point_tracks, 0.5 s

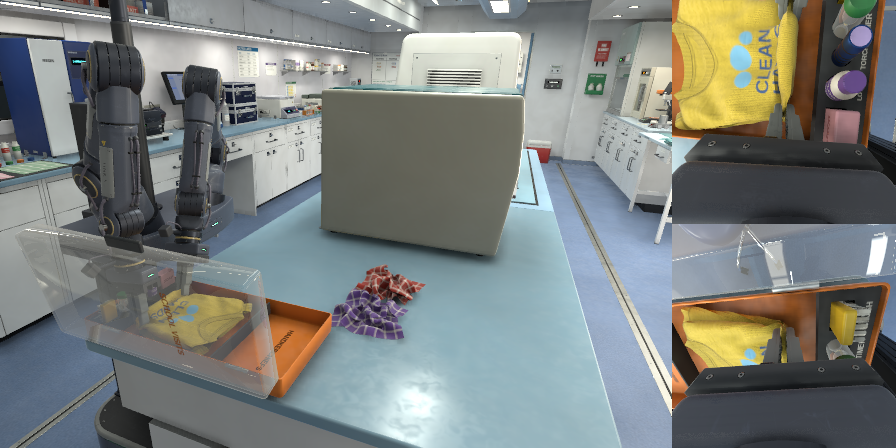R -443 214 953, 9 97 21, -91 -1 41, 7. L -392 170 1075, -6 99 -11, -92 -1 40, 5. Base. Camera 579, 2 -94 -34
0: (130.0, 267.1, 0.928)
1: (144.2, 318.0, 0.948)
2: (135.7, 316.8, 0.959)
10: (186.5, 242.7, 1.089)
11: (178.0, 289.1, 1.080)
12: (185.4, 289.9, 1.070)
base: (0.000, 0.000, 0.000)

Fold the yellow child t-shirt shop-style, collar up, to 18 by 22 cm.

0: (128.5, 266.4, 0.926)
1: (146.0, 317.7, 0.943)
2: (131.3, 315.7, 0.961)
10: (185.8, 241.1, 1.086)
11: (174.2, 287.2, 1.083)
12: (188.0, 288.6, 1.065)
